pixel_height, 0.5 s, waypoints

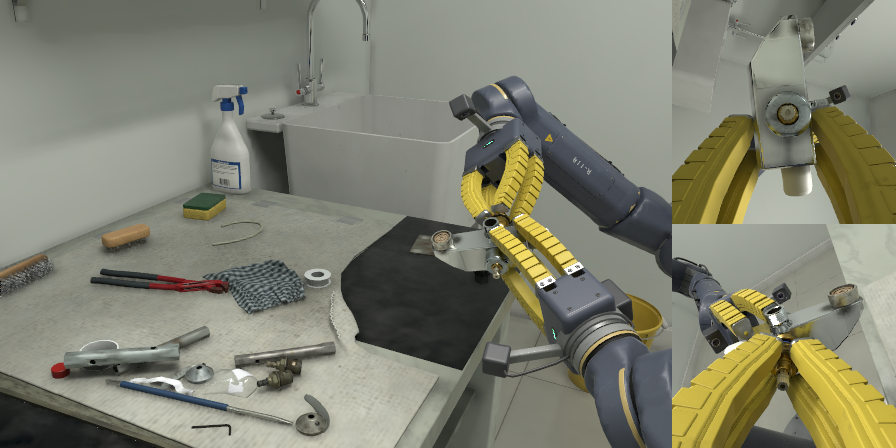R 198 263 692, -21 38 -90, -63 65 42, 4. L 205 279 650, -28 -21 94, -35 -88 -30, 38. Camera 493, 0 36 93, 100 -1 0

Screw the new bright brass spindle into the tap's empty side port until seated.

R497220230500499500496 L513246214500500500490
